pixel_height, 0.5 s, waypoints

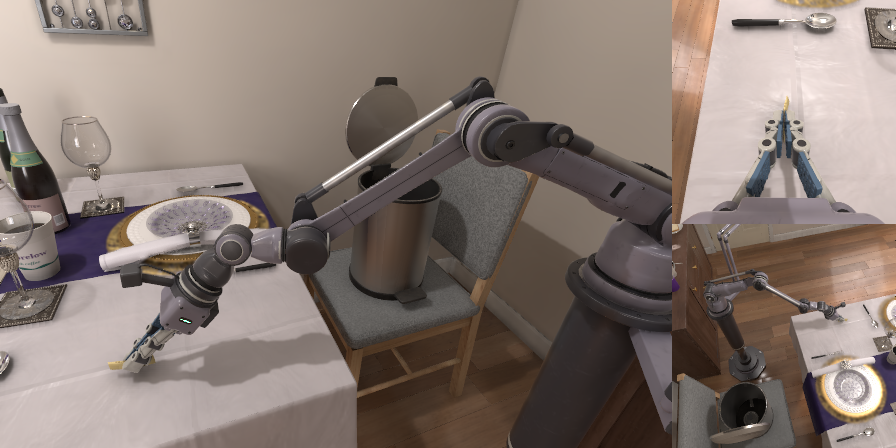R -273 473 396, -62 75 -23, -35 0 94, 2. Camera 504, 3 49 87, 100 -6 0

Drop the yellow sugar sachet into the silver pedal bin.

R149296124500500500498
